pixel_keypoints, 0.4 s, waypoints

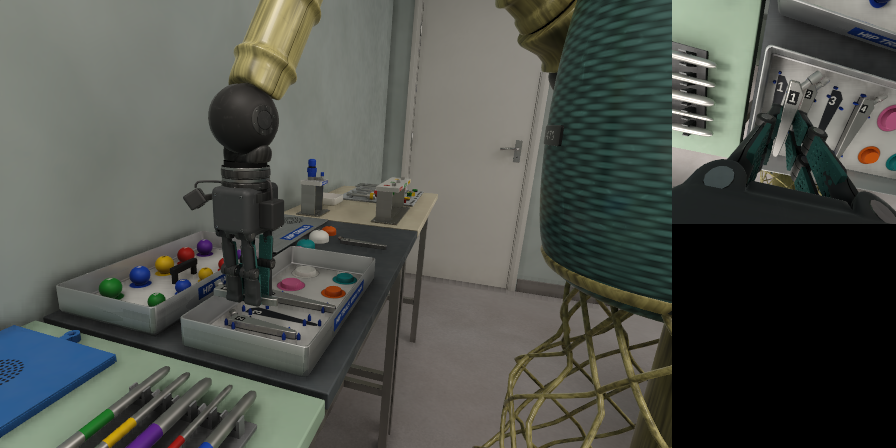R -123 90 550, -3 97 26, 36 -23 90, 17. Base. Camera 320, 4 -97 -25

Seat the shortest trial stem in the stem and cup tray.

R405490481401620486413606477 B500500500
